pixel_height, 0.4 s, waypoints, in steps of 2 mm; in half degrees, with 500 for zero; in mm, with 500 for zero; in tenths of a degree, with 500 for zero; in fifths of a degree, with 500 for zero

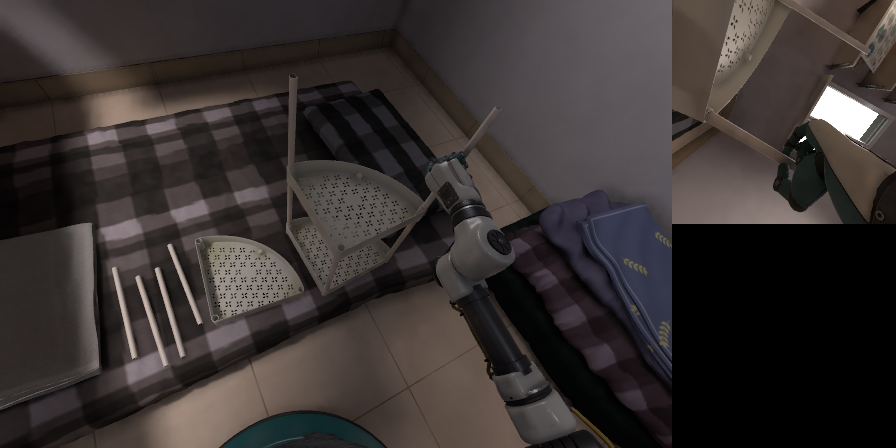R 317 458 419, 55 19 81, -81 -9 57, 1, tips 18 36 105, 20 58 107, 6 45 62, -10 43 57, -21 38 54. Base. Head -17 32. Camera 1018, 13 86 49, 99 -15 0

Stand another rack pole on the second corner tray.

R451169281514499491499t503517490i502484490m500499501r500500499l501500500 B500500500
